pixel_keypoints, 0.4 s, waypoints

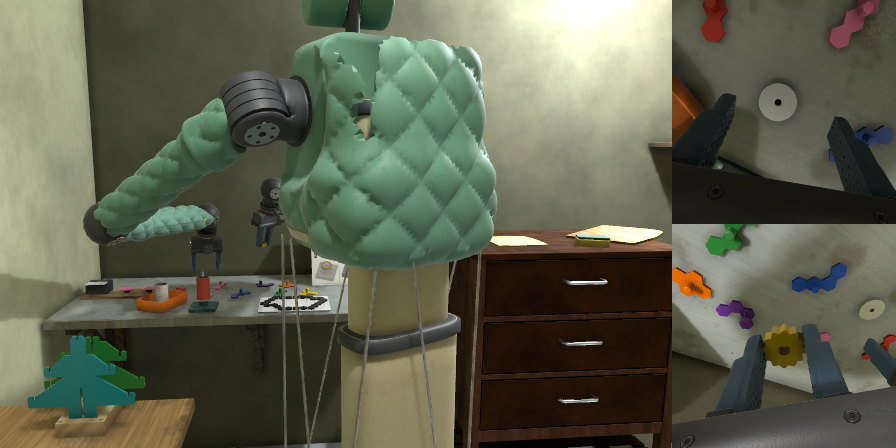R -269 68 1935, -22 91 35, -64 14 -76, 30. L -479 159 1938, -12 90 41, 93 -5 38, 74. Base. Camera 553, 0 -99 -15

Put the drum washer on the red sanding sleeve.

R432482500430524498422528502 L370559507383599507357602507 B500500500
